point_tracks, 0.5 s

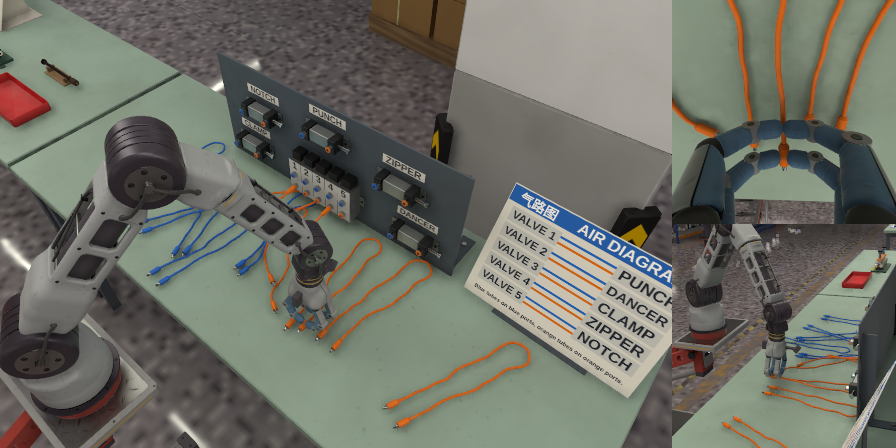R -61 222 1215, -3 72 69, 81 43 -40, 0, tips 19 -8 129, 18 7 129, -18 10 131, -18 -12 132. Base. Camera 1089, -2 -67 -74
0: (308.8, 285.6, 1.132)
1: (305.6, 316.1, 1.219)
2: (312.3, 320.4, 1.211)
3: (0.019, -0.008, 0.129)
4: (0.018, 0.007, 0.129)
5: (-0.018, 0.010, 0.131)
6: (-0.018, -0.012, 0.132)
base: (0.000, 0.000, 0.000)

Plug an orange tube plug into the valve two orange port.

0: (309.0, 287.3, 1.136)
1: (305.7, 317.5, 1.224)
2: (312.5, 321.8, 1.216)
3: (0.019, -0.006, 0.130)
4: (0.018, 0.007, 0.131)
5: (-0.018, 0.005, 0.131)
6: (-0.018, -0.006, 0.131)
